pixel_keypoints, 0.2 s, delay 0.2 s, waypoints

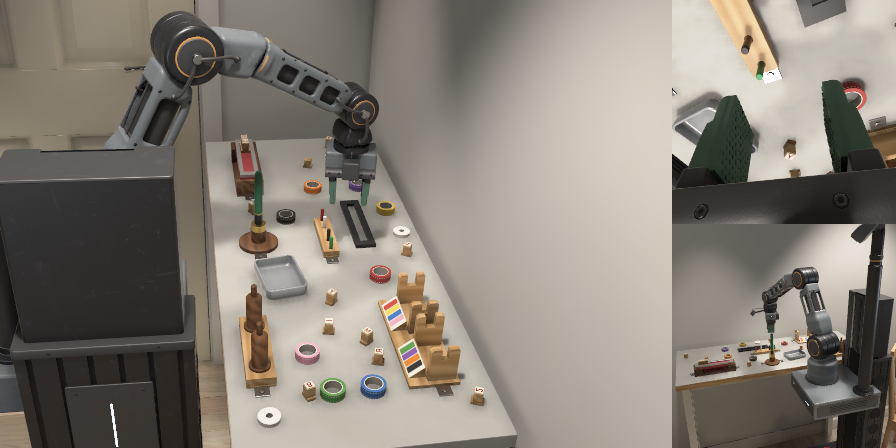R 24 -57 1537, -5 85 53, 100 5 1, 50. Base. Camera 1729, 5 -85 -52

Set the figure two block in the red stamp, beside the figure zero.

R551415434527501437564504436 B500500500
